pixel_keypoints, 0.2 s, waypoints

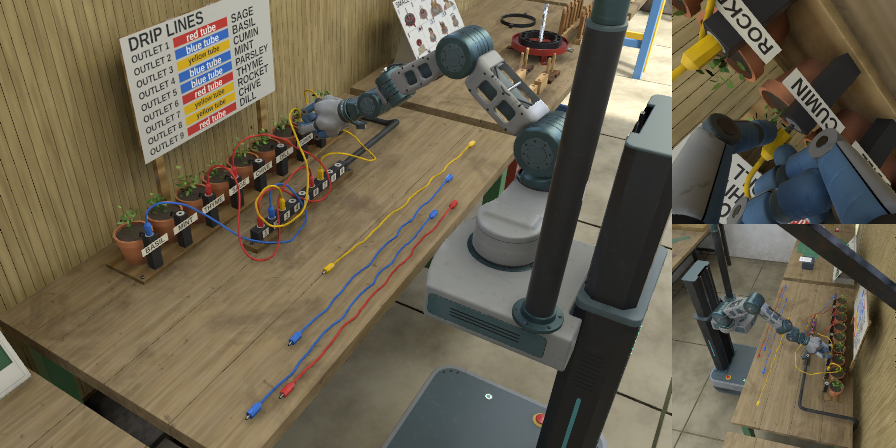R -95 -272 1750, -74 11 67, -51 55 -66, 4, tips 0 -22 159, -17 0 123, 0 1 148, 23 0 94. Base. Camera 916, -1 -82 -58

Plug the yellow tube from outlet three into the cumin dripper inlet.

R497339501466351499463354503t500517492i494500490m500487491r501500505 B500500500
